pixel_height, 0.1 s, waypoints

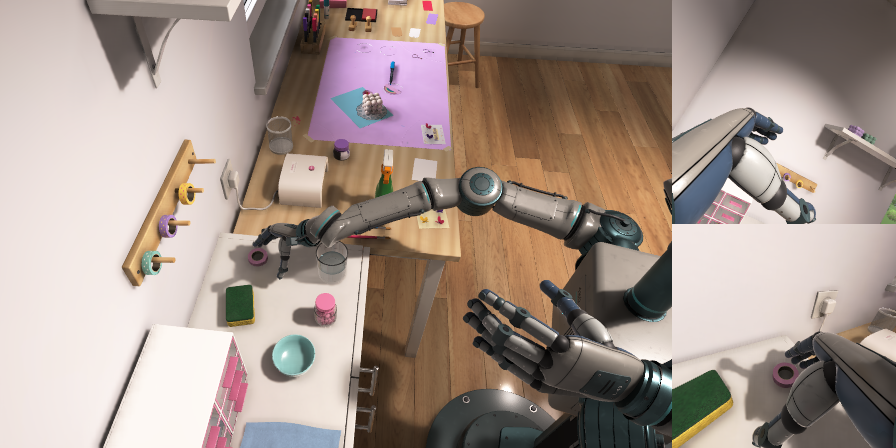R -168 964 694, -45 85 -29, -58 -3 81, 93, tips 15 -10 122, 21 103 119, 4 105 123, -13 105 119, -28 102 98. L 205 456 277, -44 14 89, 85 38 37, 93, tips 15 10 122, 21 -103 119, 4 -105 123, -13 -106 119, -28 -102 98. Camera 1027, 0 77 64, 100 0 0

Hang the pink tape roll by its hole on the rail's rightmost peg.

R265261056502491497500 L518295570
